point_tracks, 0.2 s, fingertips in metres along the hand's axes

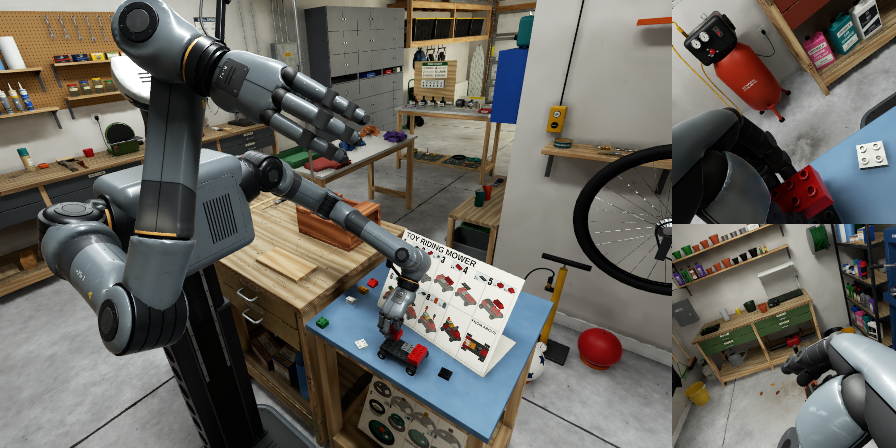R -6 -129 422, 78 30 55, 42 40 -82, 96, tips 17 -13 122, 29 106 123, 6 107 125, -18 107 121. L 165 315 1050, 4 88 47, 64 -39 67, 26, tips 16 -24 123, 25 -66 125, 6 -67 124, -13 -42 57. Base. Camera 1687, -7 -89 -46
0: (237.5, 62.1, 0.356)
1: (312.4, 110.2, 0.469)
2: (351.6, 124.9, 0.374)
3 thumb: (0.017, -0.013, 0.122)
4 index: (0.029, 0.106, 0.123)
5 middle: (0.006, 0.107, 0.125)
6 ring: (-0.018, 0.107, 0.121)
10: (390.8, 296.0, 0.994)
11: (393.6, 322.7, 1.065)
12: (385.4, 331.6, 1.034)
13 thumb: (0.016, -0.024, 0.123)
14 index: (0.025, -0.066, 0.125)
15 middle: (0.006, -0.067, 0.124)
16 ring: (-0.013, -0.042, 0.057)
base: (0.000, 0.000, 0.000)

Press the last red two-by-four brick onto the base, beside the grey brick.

0: (237.4, 62.1, 0.356)
1: (312.3, 110.2, 0.469)
2: (351.6, 124.9, 0.375)
4 index: (0.029, 0.106, 0.124)
10: (393.9, 299.8, 0.990)
11: (395.3, 327.7, 1.056)
12: (389.8, 334.0, 1.035)
13 thumb: (0.018, -0.041, 0.119)
14 index: (0.024, -0.057, 0.123)
15 middle: (0.006, -0.058, 0.121)
16 ring: (-0.013, -0.041, 0.058)
base: (0.000, 0.000, 0.001)
